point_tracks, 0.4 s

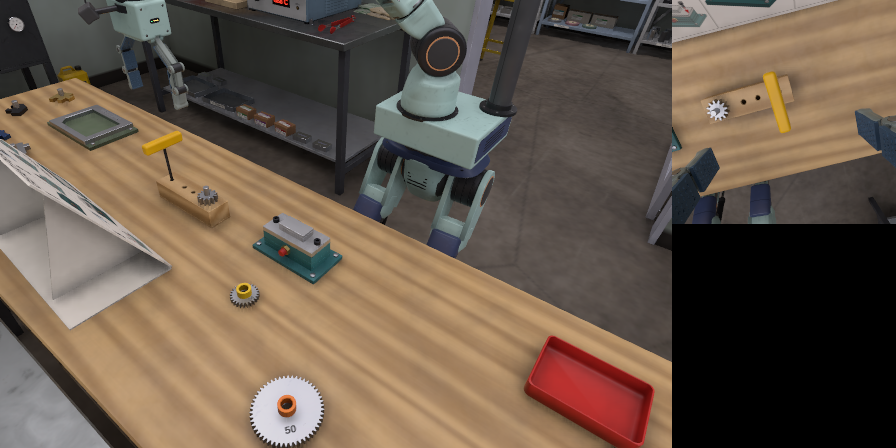R -357 -255 877, -3 78 63, -79 -41 47, 138. Base. Camera 596, 3 -78 -63
0: (142.4, 33.4, 0.801)
1: (181.8, 107.3, 0.840)
2: (134.7, 86.0, 0.913)
base: (0.000, 0.000, 0.000)

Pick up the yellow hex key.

0: (147.6, 52.3, 0.823)
1: (178.3, 119.9, 0.872)
2: (145.9, 104.4, 0.924)
